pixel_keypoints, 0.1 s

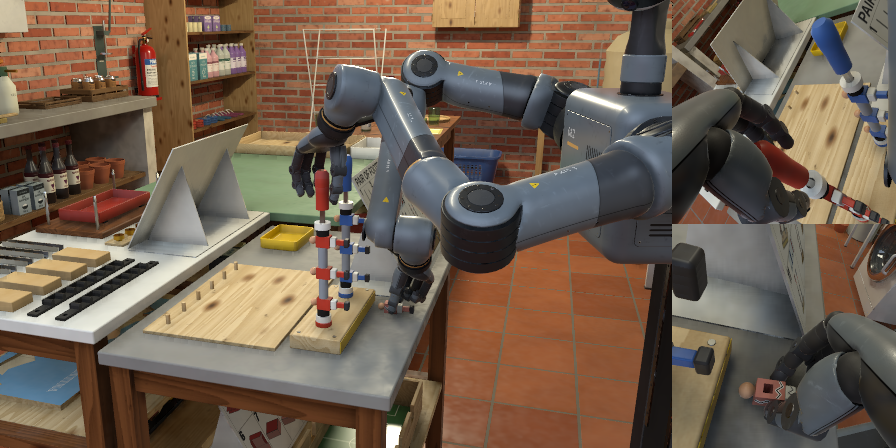R 128 169 1412, -33 87 36, 54 -14 83, 6, tips 17 30 124, 25 61 125, 6 44 75, -13 40 67. L -21 -58 1215, -2 95 31, 54 27 -80, 44, tips 17 -17 123, 26 -77 125, 6 -77 125, -15 -77 121. Base. Camera 586, 0 -96 -29

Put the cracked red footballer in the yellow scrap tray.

R581546500558621502562618498t501511496i499490496m500500497r500500497 L484350496494456494474442497t500499500i500500500m500500500r500500500 B500500500
